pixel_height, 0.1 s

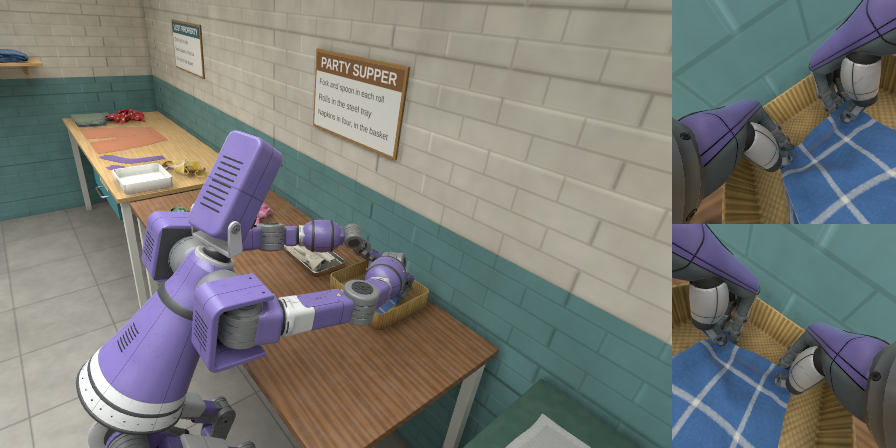R 283 905 1215, -8 99 8, 70 0 71, 1, tips 16 38 124, 21 53 126, 4 55 125, -13 55 122. L 220 905 1298, 6 99 -10, -86 0 -52, 1, tips 14 -36 124, 22 -50 126, 4 -55 125, -13 -54 121. Base. Camera 937, 3 46 89, 100 -7 0

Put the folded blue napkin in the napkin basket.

R395292032500501499525t499487500i499515500m500512500r500512500 L376277032499499501525t502511500i498484499m500488501r500486501 B500500500
